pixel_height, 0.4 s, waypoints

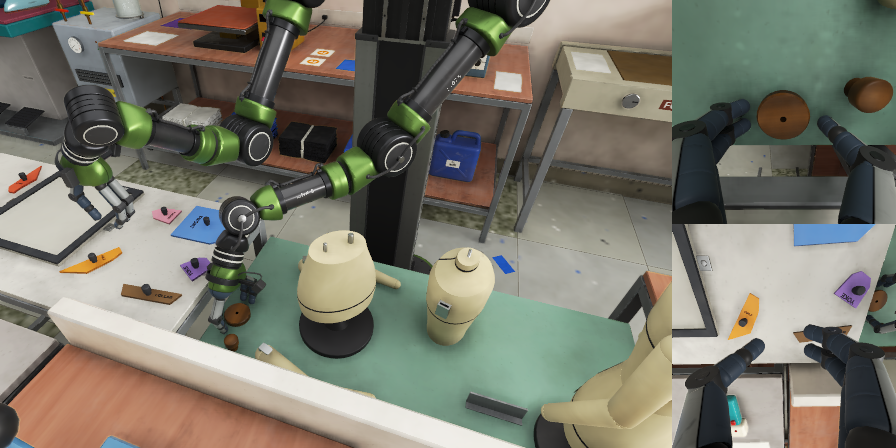R -457 514 617, 0 100 0, 97 0 -24, 42, tips 0 -30 145, 12 29 146, -12 29 146. L -219 725 542, 0 100 0, -41 0 -91, 73, tips 0 46 145, 12 -44 147, -12 -44 147. Base. Camera 742, 0 65 76, 100 -1 0

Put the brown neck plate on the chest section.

R107215228500500500501t500499500i500500500m500500500 L235311017500500500480t500484499i500513499m500513499 B500500500
